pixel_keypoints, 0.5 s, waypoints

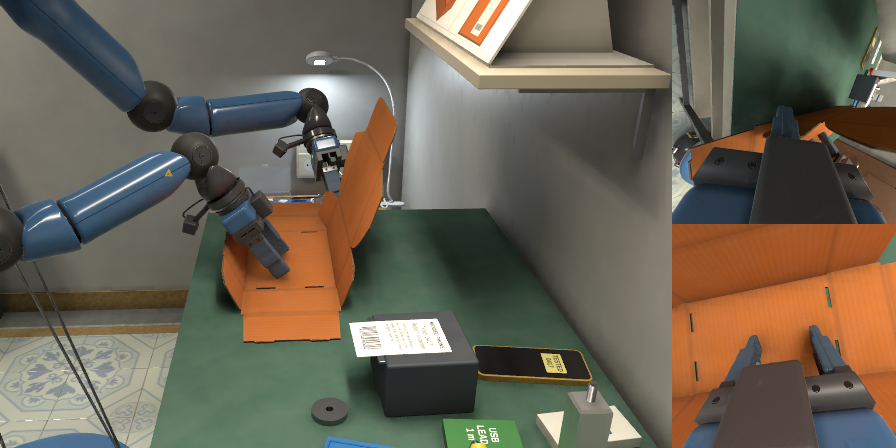R -96 58 1181, 57 74 37, 8 40 -91, 70. L 4 -43 1373, 26 90 -34, 7 -37 -93, 0. Base. Camera 542, 1 -92 -40

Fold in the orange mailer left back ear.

R401480503442544501443577505 L464379463479458461479464462 B500500500
